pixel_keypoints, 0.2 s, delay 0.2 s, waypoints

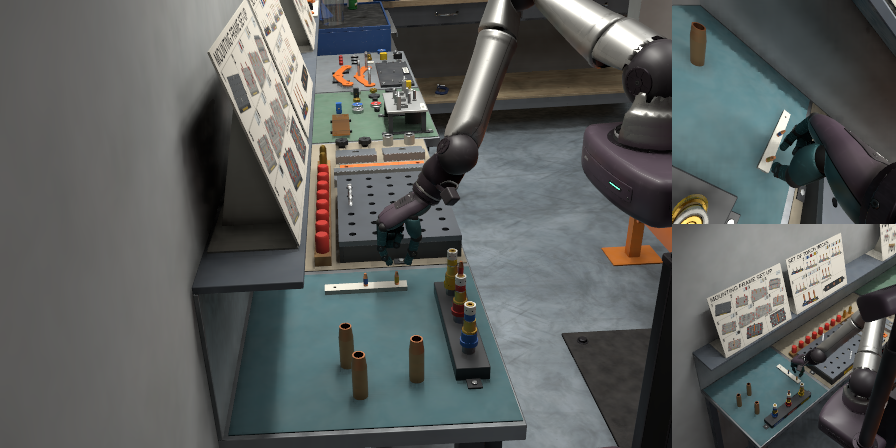R 122 68 1385, 6 89 45, -100 6 2, 10, tips 15 29 125, 15 65 125, 6 43 74, -10 40 66, -21 39 59. Base. Camera 753, -6 -89 -45

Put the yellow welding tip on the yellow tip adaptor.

R559474506569556506551557506t500500500i500500500m500500500r500500499l500500501 B500501500
